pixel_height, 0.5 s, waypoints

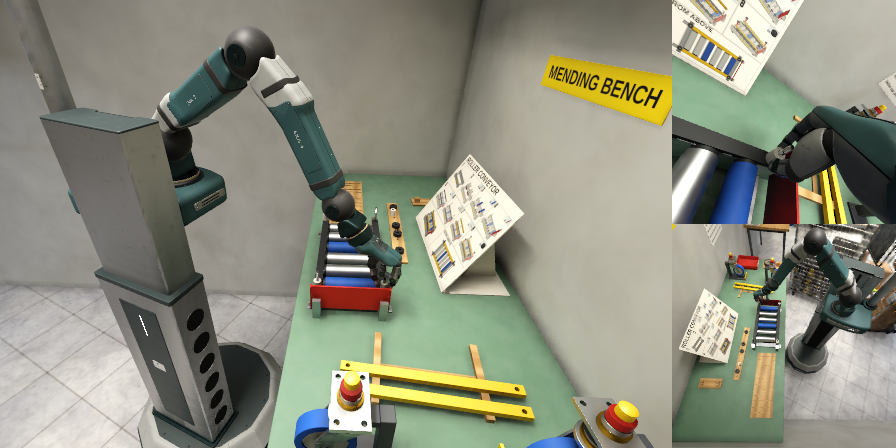R 133 562 649, 4 100 -1, 93 -4 -37, 6, tips 15 33 124, 16 63 125, 7 45 64. Base. Camera 654, 1 52 86, 100 -2 0

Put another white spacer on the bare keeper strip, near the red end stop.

R383282090500500500502t500498500i500502500m500500500 B500500500
